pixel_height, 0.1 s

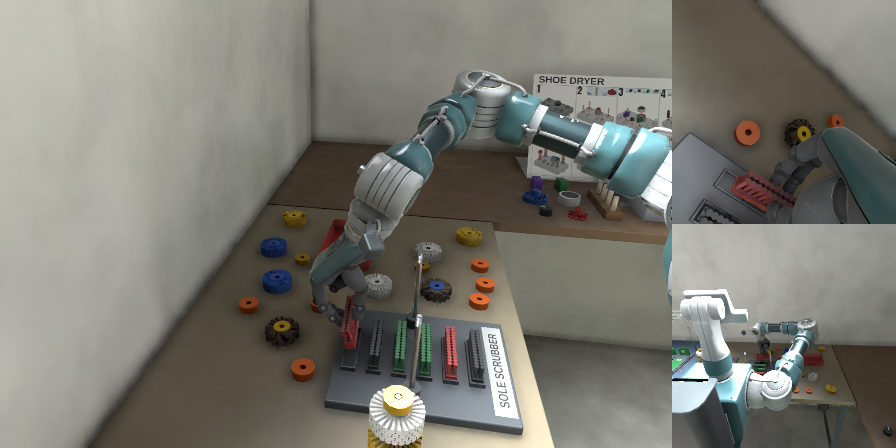R 23 455 591, 27 96 2, -95 26 18, 11, tips 15 33 124, 24 59 125, 6 60 125, -10 42 56, -22 41 51. Base. Camera 538, 0 45 89, 100 -1 0

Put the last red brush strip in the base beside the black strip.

R345319077500500500489t502514495i499493498m500494497r500500500l500500501 B500500500
